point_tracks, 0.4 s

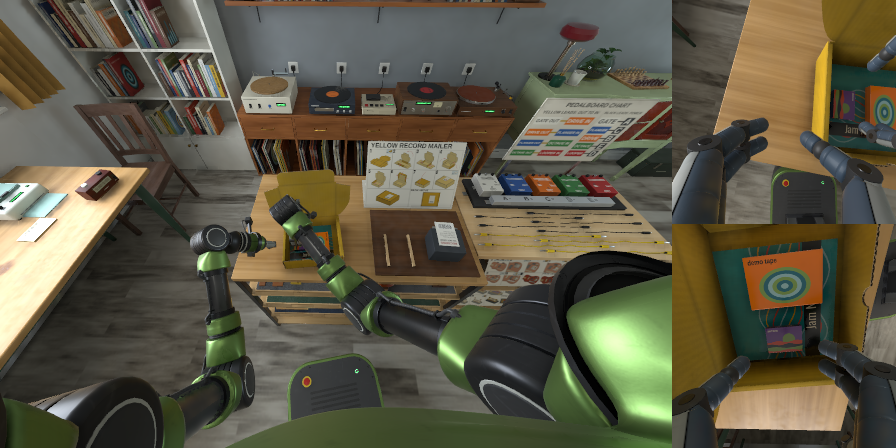R -152 36 880, 0 58 81, 10 81 -58, 74, tips 0 -46 146, 12 45 147, -12 45 147. L -269 84 811, -4 21 98, 99 -9 6, 34, tips 0 26 146, 12 -25 146, -12 -25 147. Base. Head -10 54. Camera 833, 0 -59 -81
0: (291.4, 213.1, 0.783)
1: (296.4, 222.3, 0.908)
2: (296.3, 242.3, 0.853)
3: (0.000, -0.046, 0.146)
4: (0.012, 0.045, 0.147)
5: (-0.012, 0.045, 0.147)
10: (249.7, 242.1, 0.694)
11: (268.2, 245.5, 0.813)
12: (253.1, 246.9, 0.810)
13: (0.000, 0.026, 0.146)
14: (0.012, -0.025, 0.146)
15: (-0.012, -0.025, 0.147)
base: (0.000, 0.000, 0.000)
head: (-0.173, 0.941)

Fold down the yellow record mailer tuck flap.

0: (293.7, 207.8, 0.727)
1: (295.3, 221.0, 0.844)
2: (290.8, 236.5, 0.802)
3: (0.000, -0.034, 0.146)
4: (0.012, 0.032, 0.147)
5: (-0.012, 0.032, 0.147)
10: (249.7, 242.1, 0.694)
11: (268.2, 245.5, 0.813)
12: (253.0, 246.9, 0.810)
13: (0.000, 0.026, 0.145)
